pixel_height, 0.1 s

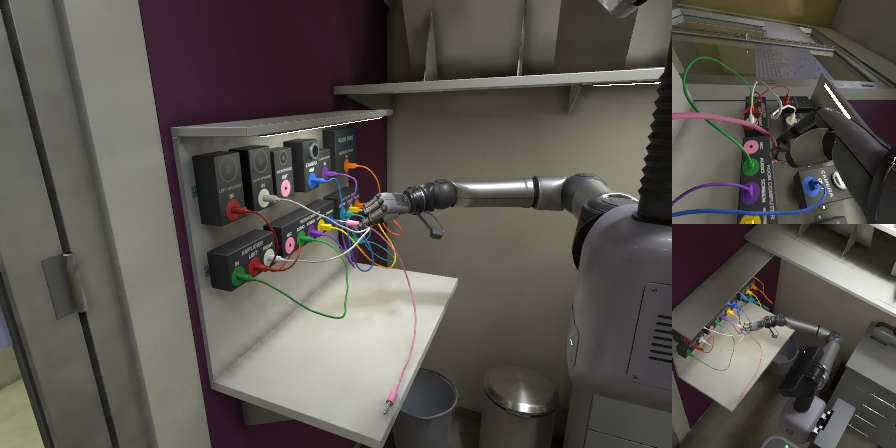R 51 273 872, -83 54 14, -47 -55 -69, 0, tips 11 30 105, 14 44 106, 5 38 55, -8 36 48. Base. Camera 534, -1 30 96, 100 4 0

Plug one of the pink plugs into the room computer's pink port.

R337230249497495502500t502513496i502488496m500500500r500500500 B500500500
